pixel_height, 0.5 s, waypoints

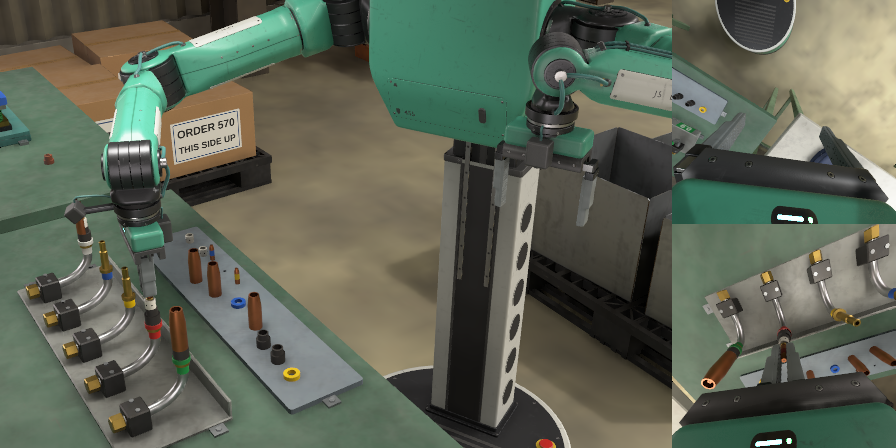R -303 718 1142, 0 100 0, -40 0 92, 9. L 287 553 1085, 0 100 0, 85 0 -52, 110. Base. Camera 884, 0 47 88, 100 1 0

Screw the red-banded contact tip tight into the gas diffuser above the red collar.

R146285166500620500491 L539205331500500500500 B500500500
